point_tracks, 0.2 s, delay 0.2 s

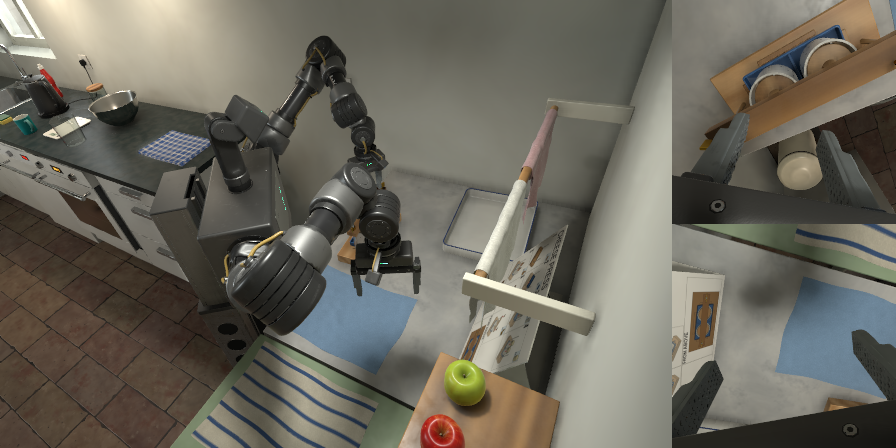R 111 138 875, 15 74 66, -99 7 15, 110. L 110 -119 1337, 14 74 66, -93 33 -18, 58. Base. Camera 1026, -14 -74 -66
0: (382.6, 248.5, 0.796)
1: (417.2, 286.0, 0.866)
2: (356.4, 288.6, 0.885)
10: (365.0, 155.8, 1.258)
11: (357.5, 190.5, 1.330)
12: (379.1, 182.9, 1.344)
base: (0.000, 0.000, 0.000)

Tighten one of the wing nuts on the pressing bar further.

0: (382.7, 248.6, 0.796)
1: (417.2, 286.0, 0.866)
2: (356.5, 288.7, 0.885)
10: (359.4, 162.2, 1.233)
11: (354.1, 199.0, 1.297)
12: (372.1, 187.6, 1.328)
